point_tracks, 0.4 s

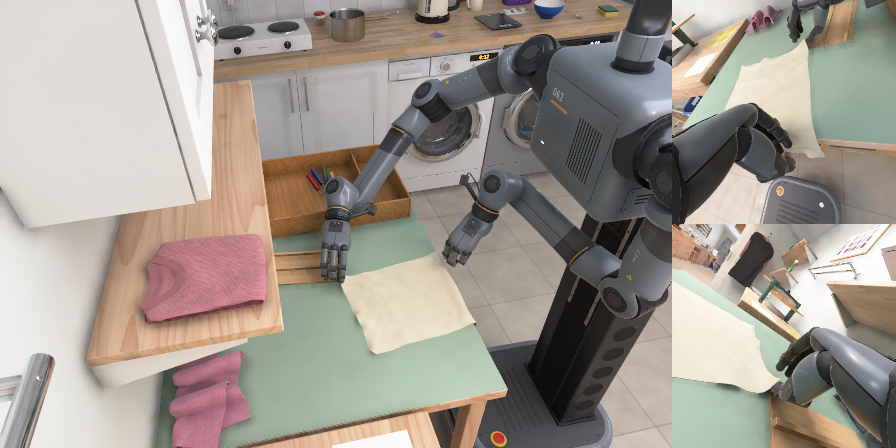R 9 127 1172, -3 98 18, -14 17 -98, 17, tips 17 30 124, 25 64 125, 6 64 124, -14 64 121. L 309 78 1218, 4 58 81, 68 -62 41, 13, tips 17 -32 123, 25 -62 125, 6 -61 125, -13 -41 67. Base. Camera 1699, -5 -77 -64
0: (340.0, 226.5, 1.150)
1: (339.4, 271.7, 1.190)
2: (337.4, 275.8, 1.154)
3: (0.017, 0.030, 0.124)
4: (0.025, 0.064, 0.125)
5: (0.006, 0.064, 0.124)
6: (-0.014, 0.064, 0.121)
10: (462.4, 226.4, 1.121)
11: (457.8, 249.1, 1.225)
12: (450.6, 257.2, 1.211)
13: (0.017, -0.032, 0.123)
14: (0.025, -0.062, 0.125)
15: (0.006, -0.061, 0.125)
16: (-0.013, -0.041, 0.067)
base: (0.000, 0.000, 0.000)

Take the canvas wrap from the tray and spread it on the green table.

0: (338.6, 219.9, 1.154)
1: (338.3, 263.8, 1.203)
2: (335.7, 269.3, 1.158)
3: (0.017, 0.026, 0.124)
4: (0.025, 0.069, 0.125)
5: (0.006, 0.068, 0.124)
6: (-0.014, 0.069, 0.121)
10: (458.2, 220.9, 1.135)
11: (455.6, 242.2, 1.242)
12: (445.0, 252.8, 1.224)
13: (0.017, -0.025, 0.124)
14: (0.025, -0.069, 0.125)
15: (0.006, -0.069, 0.125)
